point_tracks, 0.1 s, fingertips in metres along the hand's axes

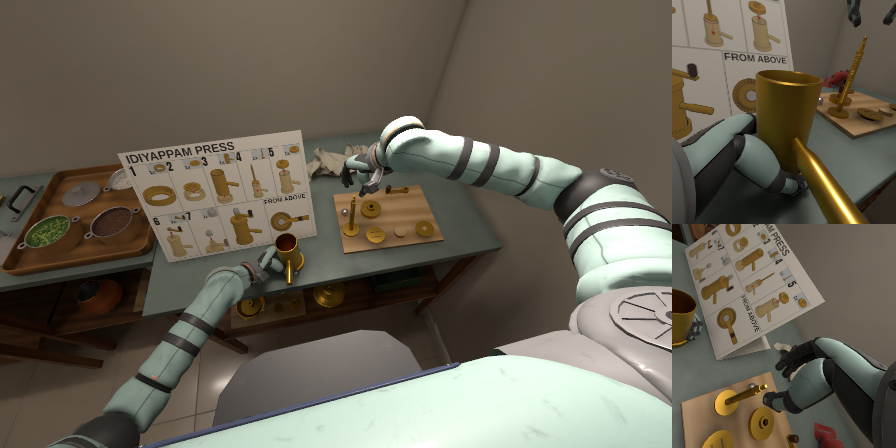R 46 -87 620, 0 57 82, -65 -62 43, 31, tips 13 17 105, 20 61 105, 5 61 106. L -113 103 710, 76 29 58, 10 83 -55, 53, tips 13 -8 104, 21 -70 105, 7 -79 106. Base. Head -13 54. Camera 662, 1 -56 -83
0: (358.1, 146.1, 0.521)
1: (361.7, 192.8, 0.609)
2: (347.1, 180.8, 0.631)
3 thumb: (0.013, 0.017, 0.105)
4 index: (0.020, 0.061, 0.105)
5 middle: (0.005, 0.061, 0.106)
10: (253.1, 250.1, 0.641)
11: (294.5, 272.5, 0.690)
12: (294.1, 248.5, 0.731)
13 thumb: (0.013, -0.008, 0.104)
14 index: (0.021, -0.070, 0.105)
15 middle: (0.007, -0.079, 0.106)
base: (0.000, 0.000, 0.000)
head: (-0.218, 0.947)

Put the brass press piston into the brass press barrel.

0: (358.1, 146.3, 0.521)
1: (361.7, 193.0, 0.609)
2: (347.1, 180.9, 0.631)
3 thumb: (0.013, 0.017, 0.104)
10: (254.2, 250.7, 0.644)
11: (295.0, 270.8, 0.697)
12: (294.7, 251.6, 0.730)
13 thumb: (0.012, -0.035, 0.100)
14 index: (0.019, -0.064, 0.105)
15 middle: (0.006, -0.062, 0.104)
